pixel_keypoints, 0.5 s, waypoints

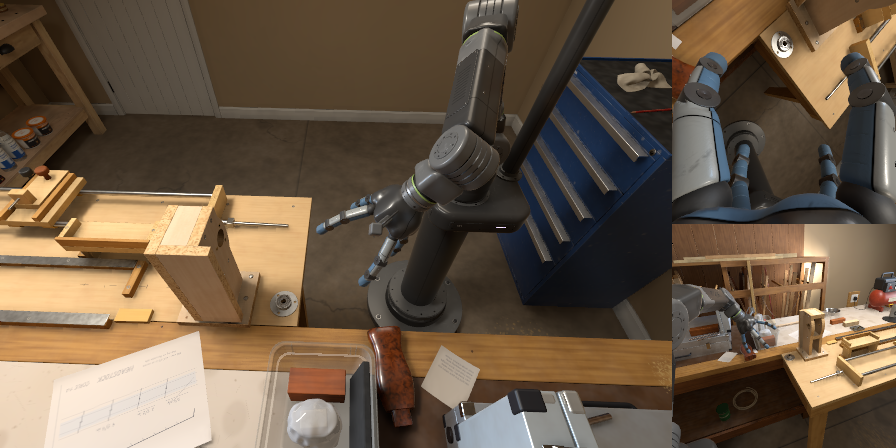R 48 33 640, -55 51 66, -6 -81 58, 150, tips 0 -86 147, 86 0 147, 0 86 147, -86 0 147. Camera 1560, 1 -65 -76

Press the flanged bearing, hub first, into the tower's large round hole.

R550463524512568514513469527
